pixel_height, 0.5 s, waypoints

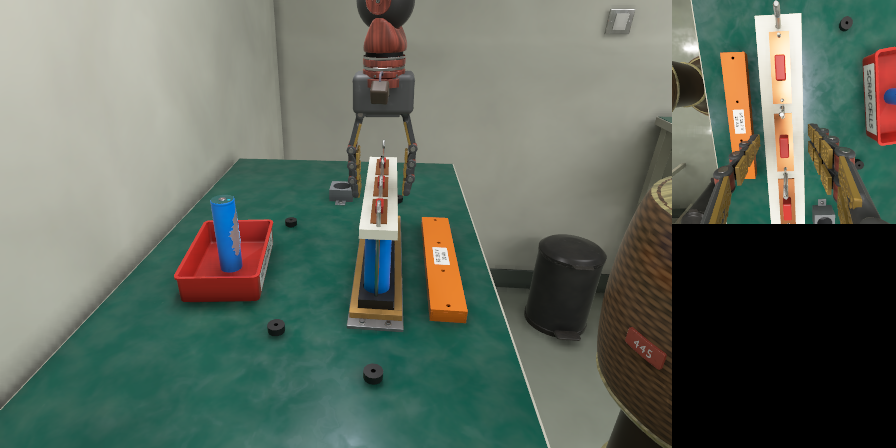R 73 284 714, 1 100 0, -99 1 12, 70. Base. Camera 444, -1 45 89, 100 1 0

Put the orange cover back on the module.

R388140233
